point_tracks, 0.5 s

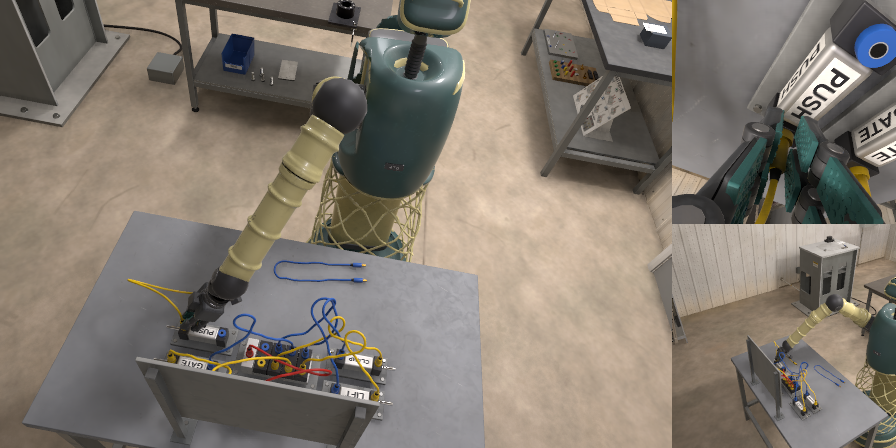R -385 260 1289, -58 54 61, 12 80 -59, 13. Base. Camera 1299, 11 -60 -79
0: (209.6, 300.9, 1.215)
1: (191.1, 314.8, 1.299)
2: (190.3, 326.4, 1.279)
base: (0.000, 0.000, 0.000)

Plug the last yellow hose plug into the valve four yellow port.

0: (210.6, 298.9, 1.210)
1: (192.1, 311.2, 1.296)
2: (191.1, 326.5, 1.270)
